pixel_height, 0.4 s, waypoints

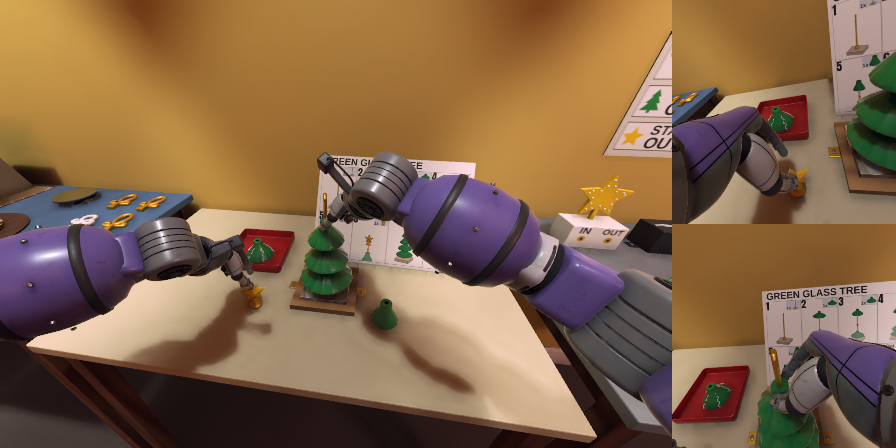R -18 275 456, -57 79 24, 39 -1 92, 9, tips 16 30 124, 16 64 126, 7 45 62, -10 43 56. L -191 385 407, 29 95 13, 28 5 -96, 16, tips 15 -25 125, 16 -68 126, 6 -44 74, -10 -40 66. Base. Head 8 32. Camera 475, 0 52 85, 100 0 0

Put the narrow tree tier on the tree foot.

R327222198500500500506t500497500i500504500m500500500r500500500 L248276089500500499499t500500500i500500500m500500499r500500500 B500500500 E500500
